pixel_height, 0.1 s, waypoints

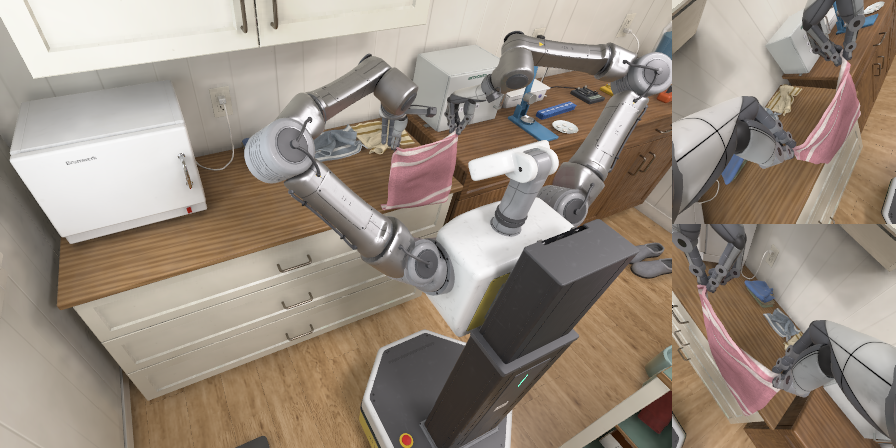R 368 618 1026, -1 100 0, -73 0 69, 0, tips 16 38 135, 25 53 135, 7 56 136, -11 51 131. L 177 618 938, 0 100 0, -13 0 -99, 0, tips 18 -45 134, 27 -57 137, 7 -57 133, -11 -57 130. Base. Camera 1375, 2 71 71, 100 -3 0

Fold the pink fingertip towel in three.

R458113803500500500499t502517494i497491496m500495498 L395128803500500500500t501487495i496514495m500500500r500501500 B500500500
